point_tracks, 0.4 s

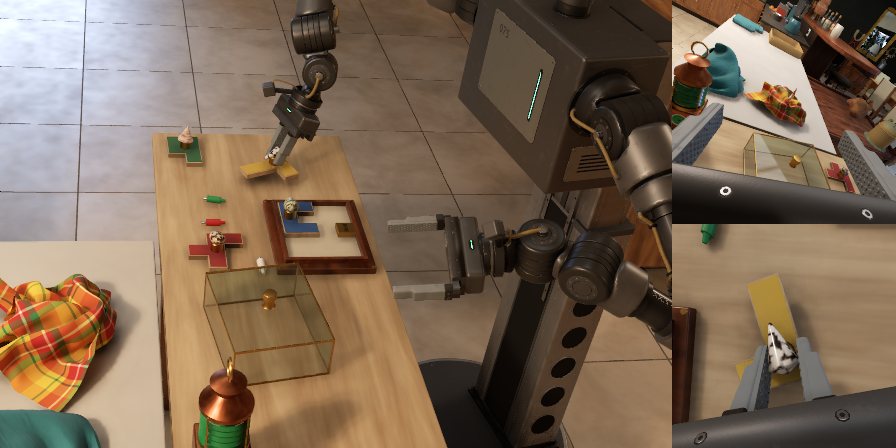R -128 -146 2124, -46 81 36, -46 -56 69, 25. L 92 51 1468, -100 5 2, -3 -78 62, 110. Base. Camera 1175, 13 -81 -58
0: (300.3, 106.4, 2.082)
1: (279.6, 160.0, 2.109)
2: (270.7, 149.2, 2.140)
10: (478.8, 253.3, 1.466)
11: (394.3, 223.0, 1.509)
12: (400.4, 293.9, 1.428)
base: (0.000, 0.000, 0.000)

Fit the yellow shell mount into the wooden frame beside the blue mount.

0: (301.0, 90.1, 2.020)
1: (286.3, 147.0, 2.046)
2: (278.4, 143.4, 2.053)
10: (479.2, 253.5, 1.466)
11: (394.7, 223.1, 1.508)
12: (400.9, 294.1, 1.428)
